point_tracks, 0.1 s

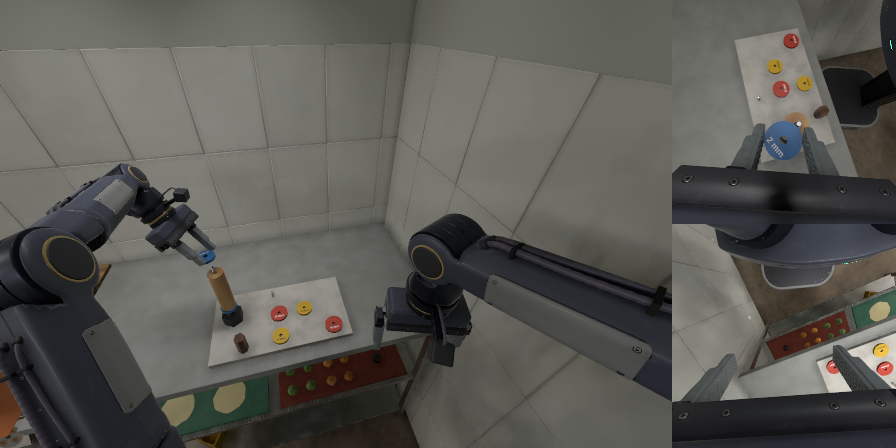R 132 205 449, 0 79 62, -100 -5 6, 110. L -330 74 661, 52 70 49, -10 61 -78, 43. Base. Camera 1559, 0 -79 -62
0: (427.0, 300.0, 0.375)
1: (450.9, 345.5, 0.445)
2: (373.7, 339.8, 0.453)
10: (164.1, 218.5, 0.603)
11: (197.8, 261.4, 0.637)
12: (209.9, 243.9, 0.686)
base: (0.000, 0.000, 0.000)

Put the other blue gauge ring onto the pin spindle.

0: (427.1, 300.0, 0.375)
1: (450.9, 345.4, 0.445)
2: (373.7, 339.6, 0.453)
10: (166.8, 223.1, 0.587)
11: (202.8, 264.9, 0.625)
12: (212.7, 249.5, 0.666)
